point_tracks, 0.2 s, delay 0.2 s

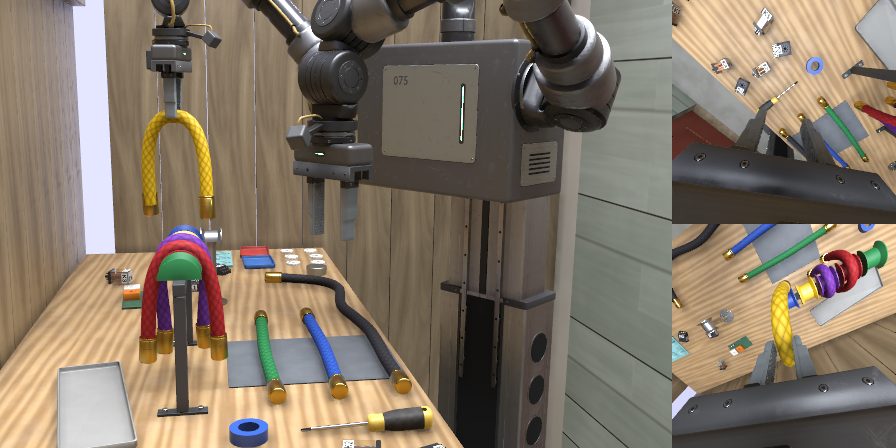R -308 -213 1419, -1 98 18, -7 18 -98, 23. L -6 7 1050, -1 98 18, -71 -13 69, 48. Base. Camera 1317, 1 -98 -18
0: (170.7, 45.4, 1.396)
1: (175.8, 110.0, 1.440)
2: (169.3, 110.8, 1.397)
10: (331.5, 142.1, 1.029)
11: (314.0, 224.6, 1.074)
12: (348.6, 231.2, 1.027)
base: (0.000, 0.000, 0.000)

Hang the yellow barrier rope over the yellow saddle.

0: (174.9, 35.4, 1.329)
1: (177.3, 103.7, 1.360)
2: (176.4, 103.9, 1.340)
10: (332.0, 142.0, 1.028)
11: (314.4, 224.5, 1.074)
12: (349.0, 231.2, 1.027)
